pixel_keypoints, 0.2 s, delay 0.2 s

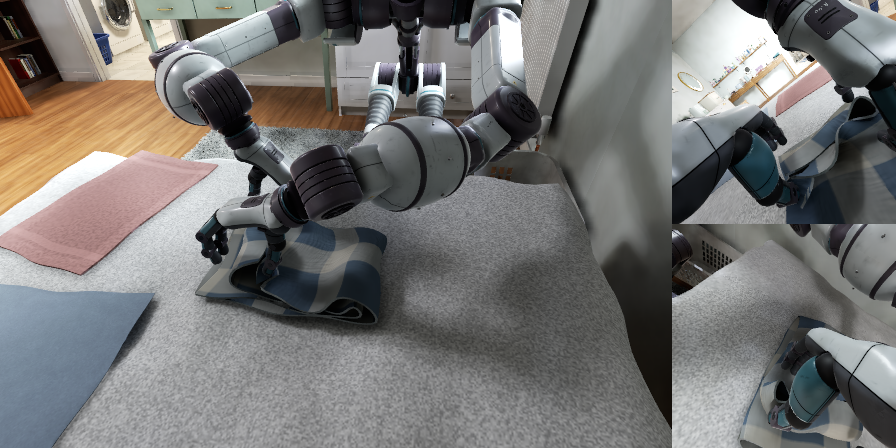R -128 -34 808, -19 71 68, 94 33 -7, 71, tips 21 12 153, 30 104 155, 6 104 155. L -165 62 676, -22 75 62, 94 33 -7, 72, tips 21 -12 153, 30 -104 155, 5 -104 154. Camera 544, -5 -77 -63

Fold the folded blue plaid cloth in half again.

R445407500t500500500i500500500m500500500 L430462478446555482395526478t500500500i500500500m500500500
